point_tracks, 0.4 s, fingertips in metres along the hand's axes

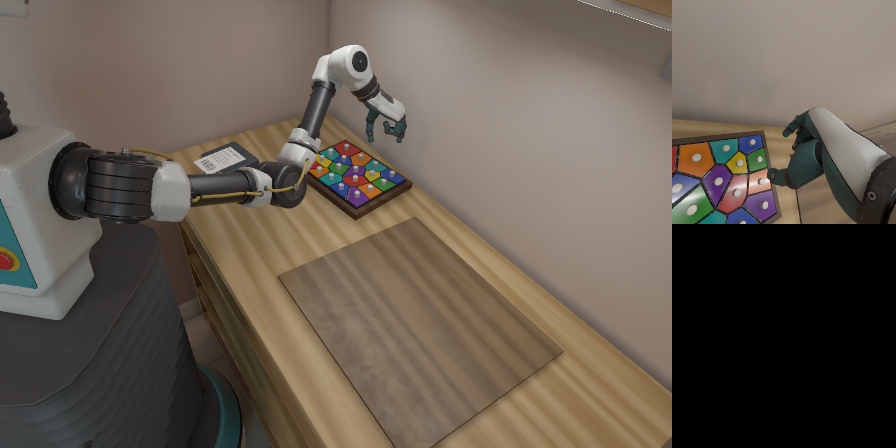R 126 -219 1134, -4 74 68, 100 1 5, 37, tips 15 11 125, 16 82 126, 7 43 74, -10 40 66, -22 39 59. Base. Camera 772, 4 -73 -68
0: (390.3, 92.7, 1.053)
1: (373.3, 136.6, 1.133)
2: (395.5, 136.9, 1.136)
3 thumb: (0.015, 0.011, 0.125)
4 index: (0.016, 0.082, 0.126)
5 middle: (0.007, 0.043, 0.074)
6 ring: (-0.010, 0.040, 0.066)
7 little: (-0.022, 0.039, 0.059)
base: (0.000, 0.000, 0.000)

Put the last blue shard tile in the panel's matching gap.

0: (384.3, 94.7, 1.045)
1: (367.8, 139.7, 1.121)
2: (389.4, 138.2, 1.131)
7 little: (-0.021, 0.039, 0.059)
